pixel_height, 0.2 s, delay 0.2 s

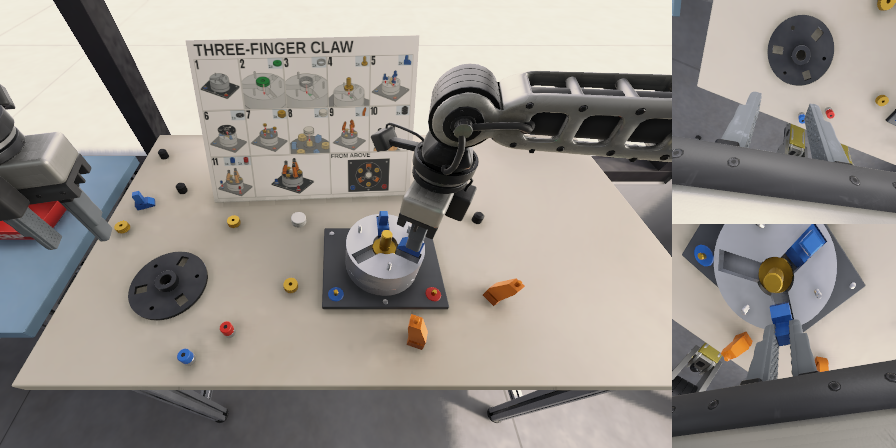R 121 370 267, -1 100 -2, 50 3 86, 13. L -313 295 219, 0 100 0, 98 0 22, 47. Base. Head 0 52. Camera 488, 0 78 62, 100 0 0

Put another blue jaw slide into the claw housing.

R416239110488500507487 L074232193 B500500500
